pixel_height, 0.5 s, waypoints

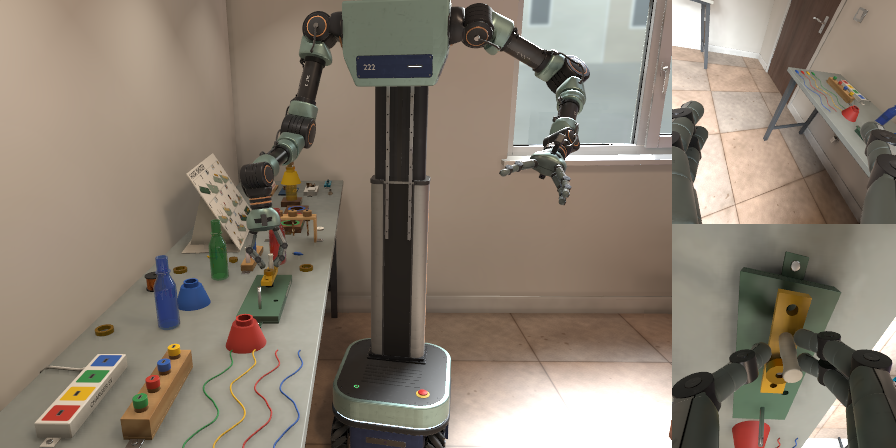R -190 502 1350, 11 98 -19, 97 -7 22, 19, tips 0 -19 146, 12 16 146, -12 18 146. L 470 277 1247, -56 29 -77, -82 -32 47, 126, tips 0 75 145, 12 -74 147, -12 -74 147. Base. Camera 577, -1 28 96, 100 2 0

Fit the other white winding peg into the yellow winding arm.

R266240134499500500524t500488500i500513500m500512500 L533183300
